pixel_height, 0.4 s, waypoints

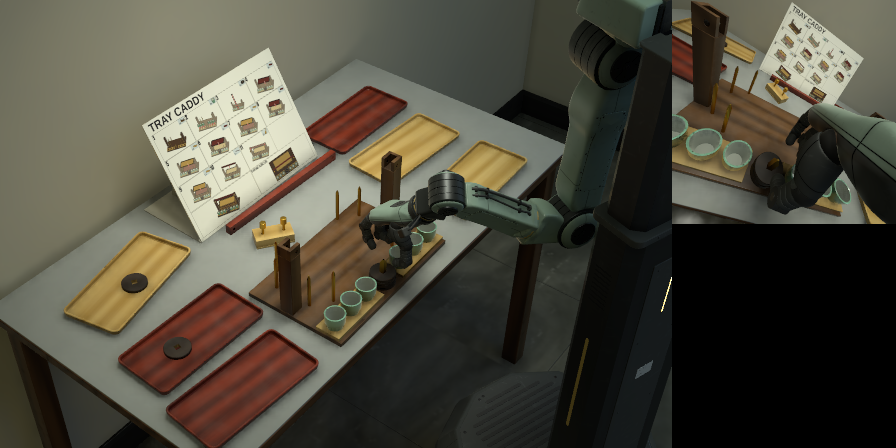R 101 1438 1571, -7 100 -4, -67 -1 74, 35, tips 20 20 136, 20 93 137, 8 54 80, -13 50 71. Base. Camera 1524, 0 65 76, 100 0 0

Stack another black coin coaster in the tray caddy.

R371193164503518512501t500499500i500500500m500499510r500498509 B500500500
